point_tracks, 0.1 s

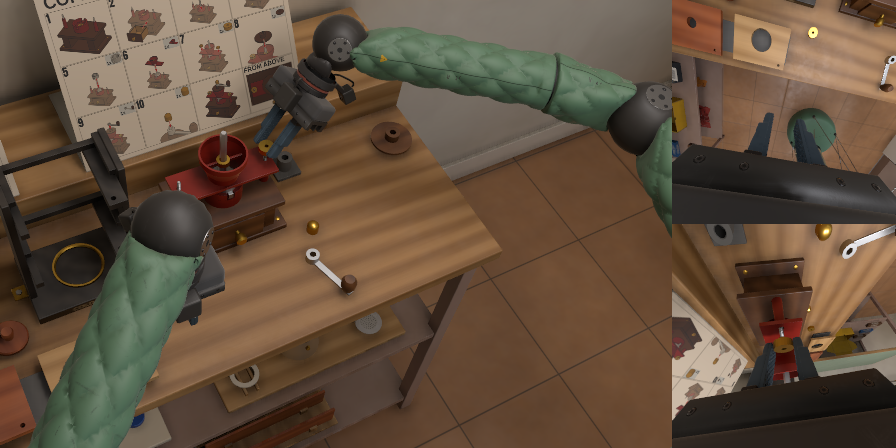R -113 -133 1436, -57 73 37, 62 69 -38, 26. L -205 124 1113, -13 56 82, 87 -33 36, 30. Camera 2065, 12 -56 -82
0: (307.7, 86.1, 1.392)
1: (259.0, 134.0, 1.445)
2: (275.3, 151.9, 1.428)
10: (173.6, 270.9, 1.015)
11: (193.8, 312.2, 1.122)
12: (157.6, 326.3, 1.104)

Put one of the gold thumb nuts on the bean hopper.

0: (306.5, 90.1, 1.399)
1: (259.7, 139.4, 1.450)
2: (272.5, 153.6, 1.436)
10: (174.2, 270.6, 1.015)
11: (194.2, 311.9, 1.122)
12: (158.0, 325.9, 1.104)
